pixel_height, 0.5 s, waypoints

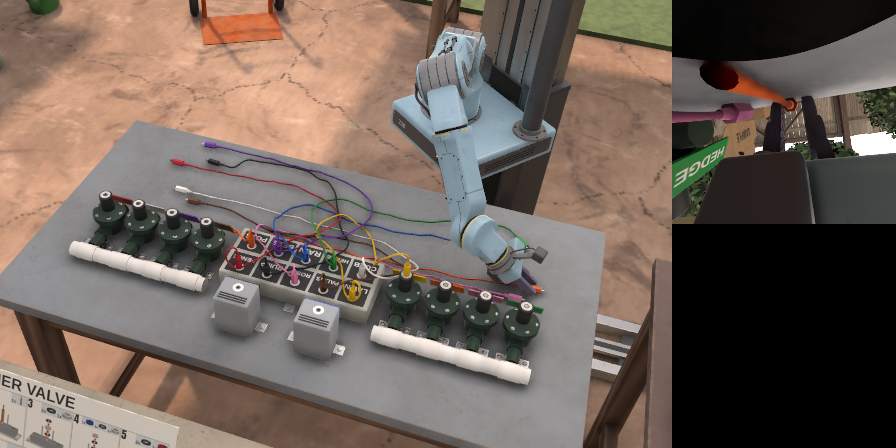R 464 1254 1112, 72 67 -20, 26 1 97, 18. Base. Camera 1268, 2 69 72, 100 -3 0

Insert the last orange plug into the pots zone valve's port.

R528284030500499501482 B500500500
